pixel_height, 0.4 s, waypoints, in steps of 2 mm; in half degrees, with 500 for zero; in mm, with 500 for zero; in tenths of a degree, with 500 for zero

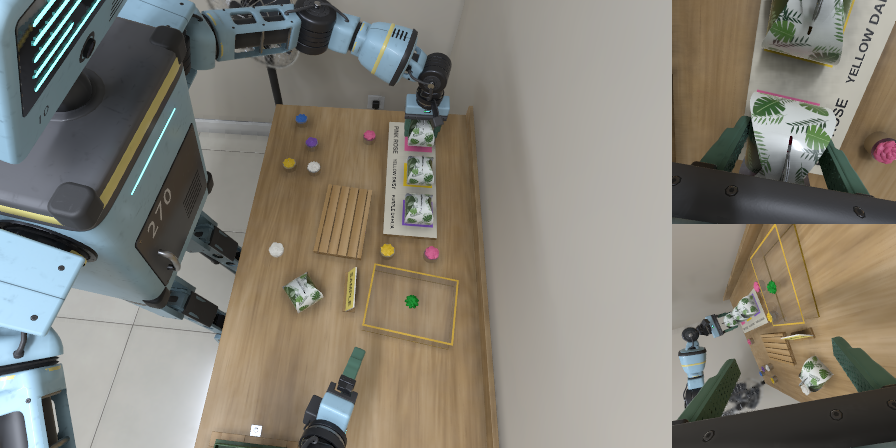R 5 748 86, 32 57 75, -21 82 -53, 100. L 217 870 756, 0 100 -1, -99 0 11, 70. Base. Camera 1735, -3 88 47, 100 3 0

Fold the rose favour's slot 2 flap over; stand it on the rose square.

R350375494 L419135419500500500497 B500500500
